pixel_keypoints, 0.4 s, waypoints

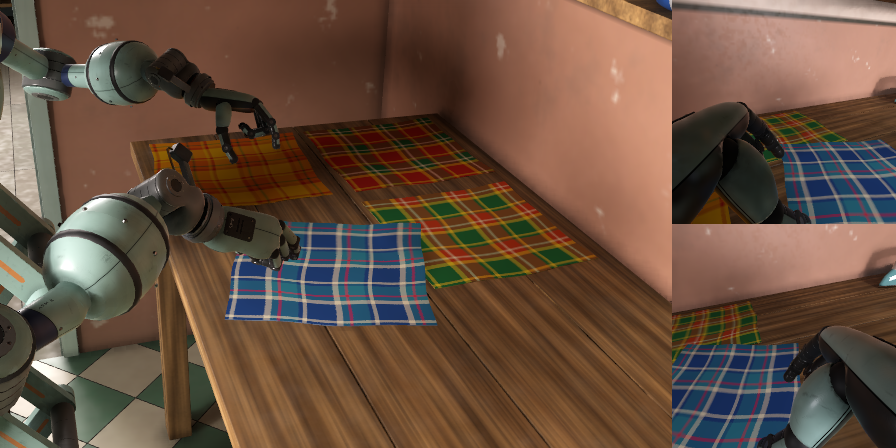R -100 39 1220, 9 39 92, 99 10 -14, 42, tips 15 7 124, 15 86 126, 6 44 74, -10 40 66. L -146 -134 1501, 32 94 -11, -95 32 -4, 42, tips 15 -7 124, 15 -86 126, 6 -44 74, -10 -40 66. Camera 742, 4 -88 -48

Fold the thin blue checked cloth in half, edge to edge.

R405500525387567510432569518t500500500i500500500m500500500r500500500 L402320503397423516433413510t500500500i500500500m499500500r500500500
